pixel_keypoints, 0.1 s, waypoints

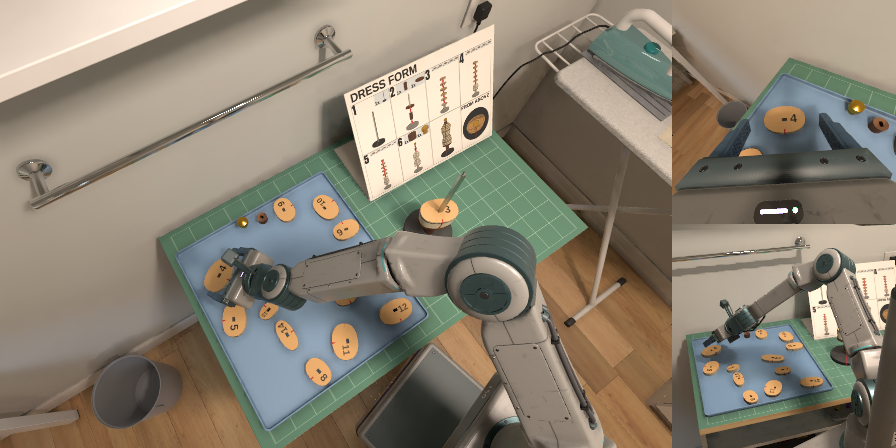R -246 110 825, -70 -2 71, 39 -85 36, 97. Camera 893, 1 -38 -92

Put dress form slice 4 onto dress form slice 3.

R413584523371606520397539519
